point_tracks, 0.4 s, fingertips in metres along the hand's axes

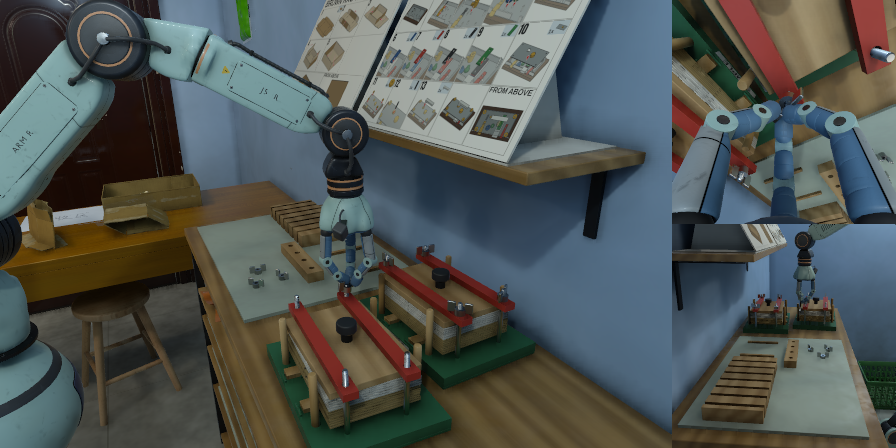R 23 92 829, 5 95 32, -80 -16 59, 3, tips 0 -12 147, 6 3 144, -8 4 146. Base. Camera 513, -4 -94 -35
0: (345.4, 209.7, 0.791)
1: (353.6, 277.0, 0.823)
2: (343.0, 274.1, 0.836)
3 thumb: (0.000, -0.012, 0.147)
4 index: (0.006, 0.003, 0.144)
5 middle: (-0.008, 0.004, 0.146)
base: (0.000, 0.000, 0.000)

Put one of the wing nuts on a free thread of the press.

0: (345.5, 211.2, 0.792)
1: (365.6, 281.7, 0.809)
2: (331.8, 272.4, 0.851)
3 thumb: (0.000, -0.034, 0.146)
4 index: (0.035, 0.020, 0.146)
5 middle: (-0.026, 0.015, 0.146)
